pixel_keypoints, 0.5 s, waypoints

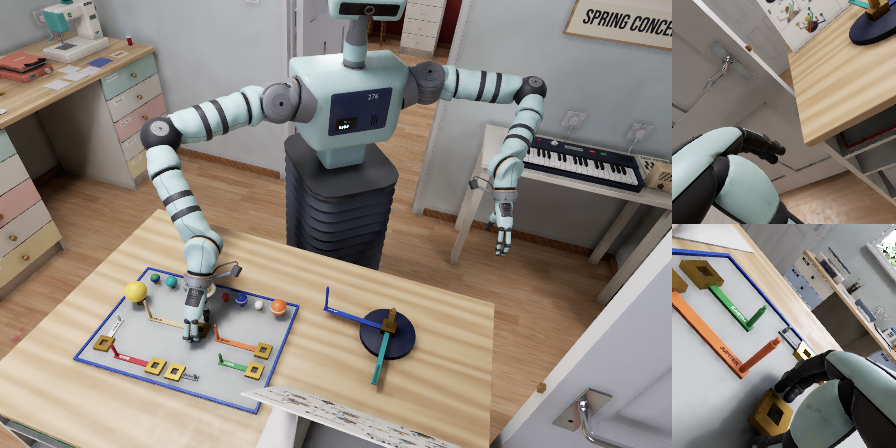R -327 252 988, -7 74 67, -23 64 -73, 44, tips 12 11 104, 20 67 105, 5 67 105. L 445 45 1153, -7 74 67, -10 -67 73, 81, tips 13 10 103, 20 -89 104, 5 -90 105. Base. Camera 888, 7 -74 -67

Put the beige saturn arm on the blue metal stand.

R357608500370641495360666505t501507500i500493500m500492500 L670474500t500500500 B500500500
